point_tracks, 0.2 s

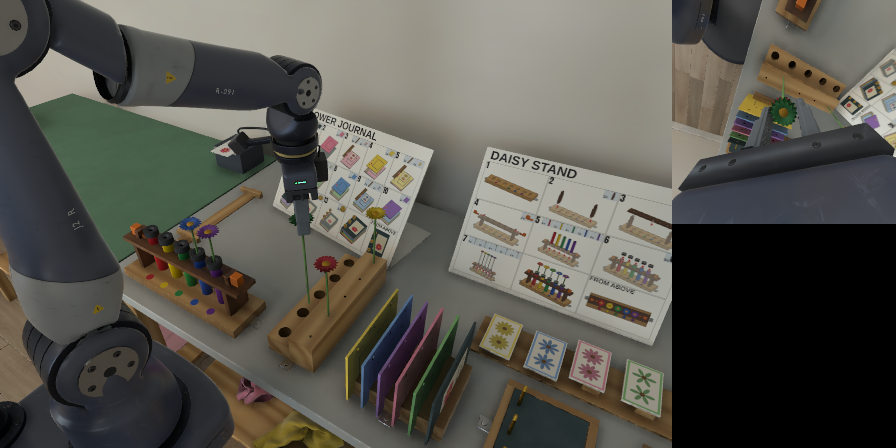R -56 -7 724, 3 79 61, -17 -60 78, 35. Base. Camera 727, -2 -80 -60
0: (294.9, 153.9, 0.651)
1: (303.0, 228.7, 0.702)
2: (299.3, 209.2, 0.745)
base: (0.000, 0.000, 0.000)

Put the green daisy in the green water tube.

0: (275.8, 136.4, 0.675)
1: (284.6, 209.9, 0.727)
2: (282.7, 192.2, 0.769)
